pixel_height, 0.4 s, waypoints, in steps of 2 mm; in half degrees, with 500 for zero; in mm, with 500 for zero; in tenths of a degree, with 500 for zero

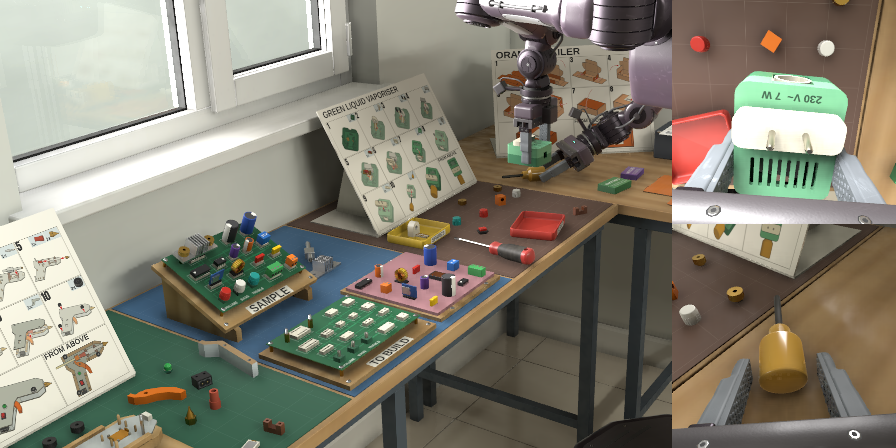R 465 719 2164, -88 48 -9, -10 0 100, 52. L 409 608 1968, 0 100 0, 67 0 74, 66. Base. Camera 1478, -2 36 93, 100 6 0

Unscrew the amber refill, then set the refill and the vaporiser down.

R540172380500500500500 L545159426500414500490 B500500500
